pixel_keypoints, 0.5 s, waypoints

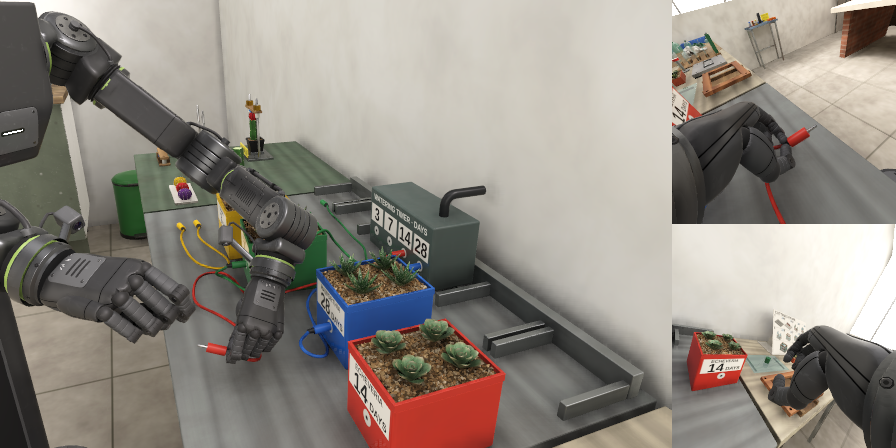R -150 98 492, 62 68 39, 73 -32 -60, 11, tips 14 23 91, 15 56 91, 5 37 63, -8 34 55, -18 33 50. L -146 184 715, -45 85 28, -16 -38 91, 0, tips 14 -32 91, 16 -45 92, 5 -38 53, -8 -36 47, -18 -35 43. Base. Camera 1300, 1 -92 -38

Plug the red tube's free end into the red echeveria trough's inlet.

R240526502332656504352646499t500499500i500501500m500500500r500500499l500500500 L420600489392686517385701512t502486491i503515490m500500498r500499498l500500500 B500500500
